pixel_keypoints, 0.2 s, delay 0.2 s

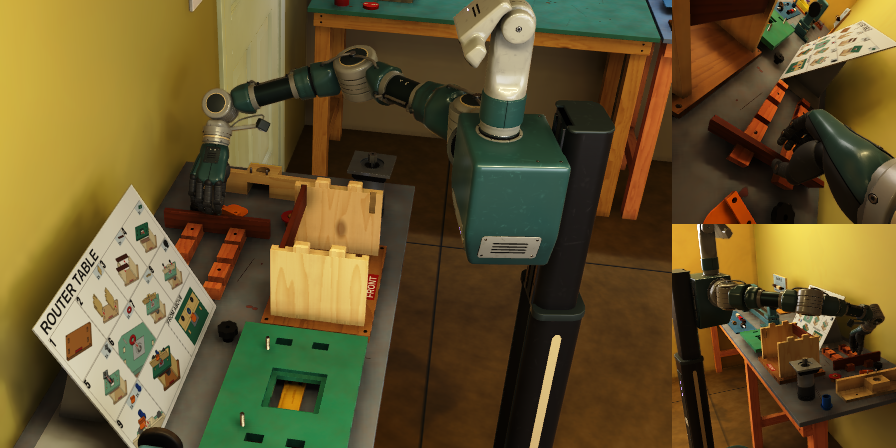R -265 -42 2048, -3 84 54, -15 53 -83, 22, tips 15 28 124, 21 65 125, 4 65 126, -13 65 122, -28 68 109. Base. Camera 1172, 3 -84 -55

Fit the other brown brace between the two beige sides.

R380413505385475505380489505t500500500i499500500m500500500r500500500l500501500 B500500500
